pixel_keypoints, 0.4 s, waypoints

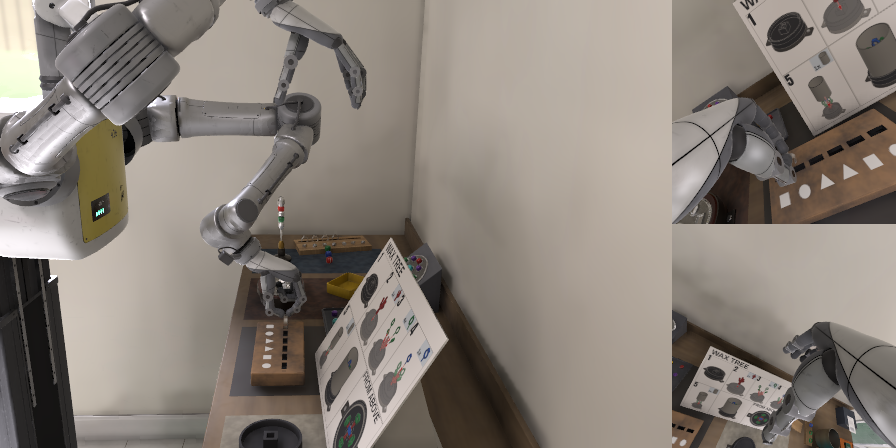R -29 -202 980, -3 95 31, 100 4 -5, 104, tips 9 -10 133, 25 112 135, 7 113 135, -11 113 131. L -109 195 1315, 9 97 24, -99 11 -10, 0, tips 18 -42 123, 19 -60 124, 7 -47 76, -11 -44 68. Base. Camera 1468, 2 -95 -31

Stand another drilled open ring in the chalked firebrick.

R482192500 L443558502444638501453637501t500498499i500501499m500500500r500500501 B500500500
